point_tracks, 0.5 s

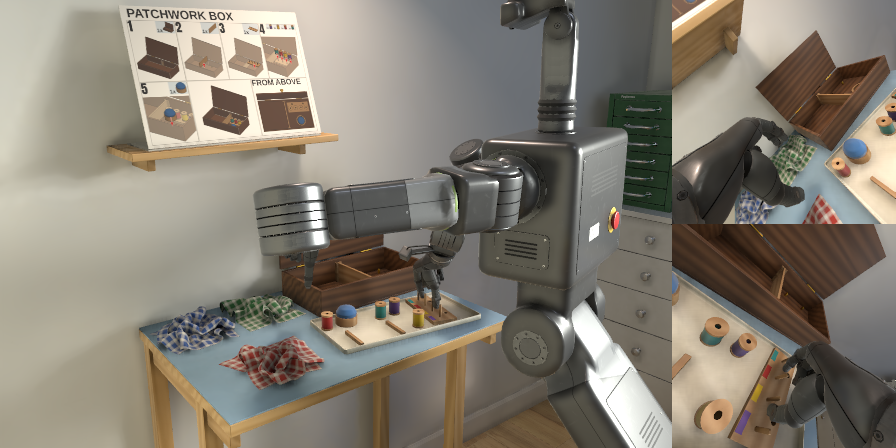R 230 184 1481, 15 94 30, -34 -24 91, 35, tips 15 12 125, 15 81 125, 6 43 74, -10 40 66, -21 39 60. L -68 99 1312, -5 82 57, 18 56 -81, 73, tips 15 -2 125, 24 -90 126, 6 -91 125, -10 -40 66, -21 -39 60. Base. Camera 604, -2 -97 -26
0: (422.8, 252.3, 1.445)
1: (433.1, 301.1, 1.456)
2: (422.5, 293.4, 1.506)
3: (0.015, 0.012, 0.125)
4: (0.015, 0.081, 0.125)
5: (0.006, 0.043, 0.074)
6: (-0.010, 0.040, 0.066)
7: (-0.021, 0.039, 0.060)
10: (305.1, 223.0, 1.244)
11: (307.0, 281.7, 1.274)
12: (301.1, 255.1, 1.349)
13: (0.015, -0.002, 0.125)
14: (0.024, -0.090, 0.126)
15: (0.006, -0.091, 0.125)
16: (-0.010, -0.040, 0.066)
17: (-0.021, -0.039, 0.060)
base: (0.000, 0.000, 0.000)

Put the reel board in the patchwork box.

0: (422.5, 252.3, 1.446)
1: (431.9, 300.4, 1.461)
2: (423.1, 294.0, 1.502)
3: (0.015, 0.020, 0.125)
4: (0.015, 0.074, 0.125)
7: (-0.022, 0.039, 0.059)
10: (305.2, 223.0, 1.244)
11: (307.1, 281.7, 1.274)
12: (301.1, 255.1, 1.350)
13: (0.016, -0.003, 0.124)
14: (0.024, -0.091, 0.126)
